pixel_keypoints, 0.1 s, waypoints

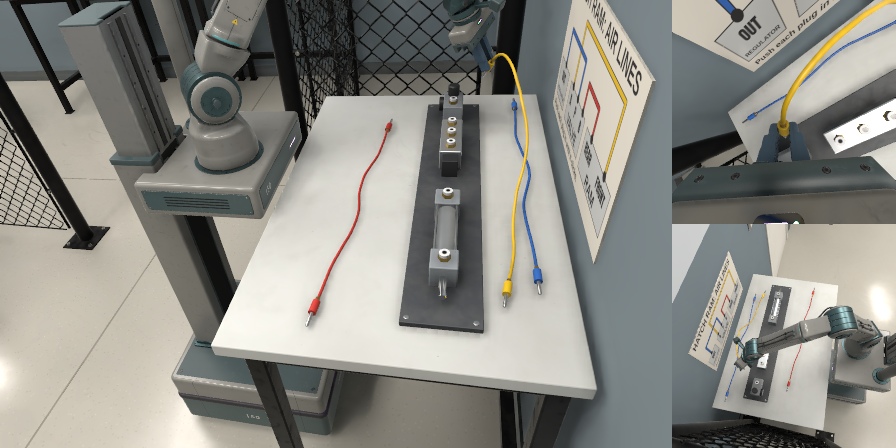R 352 -375 1150, 52 64 57, -56 76 -34, 13. Base. Camera 1542, -11 -76 -64

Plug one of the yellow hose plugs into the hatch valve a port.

R610205509637264497635272498 B500500500
